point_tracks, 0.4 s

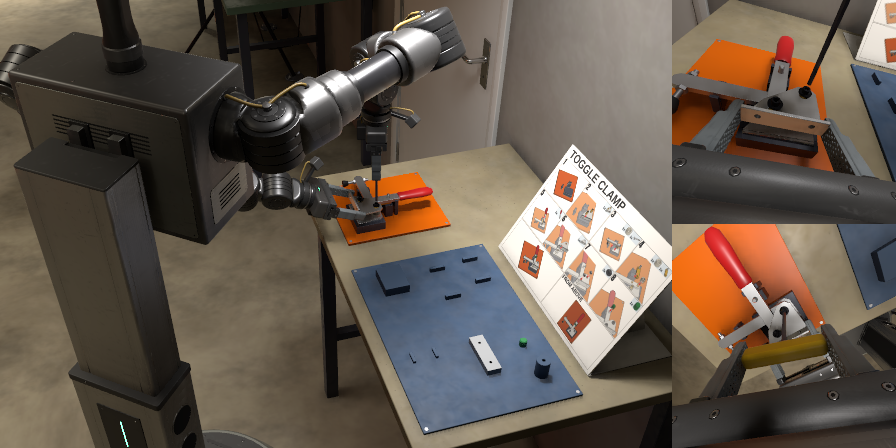R 95 -140 1858, 3 78 62, -5 62 -78, 79. L 45 -48 1940, 89 15 43, 27 59 -76, 85. Camera 2086, -2 -79 -62
0: (375.7, 119.6, 1.783)
1: (375.6, 152.0, 1.897)
2: (375.3, 175.8, 1.819)
10: (309.3, 195.3, 1.888)
11: (359.6, 216.0, 1.900)
12: (347.4, 191.5, 1.979)

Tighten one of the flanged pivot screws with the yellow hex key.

0: (375.9, 119.5, 1.783)
1: (362.8, 157.5, 1.880)
2: (388.6, 169.9, 1.836)
10: (309.1, 195.3, 1.888)
11: (359.2, 215.3, 1.902)
12: (347.4, 191.9, 1.978)
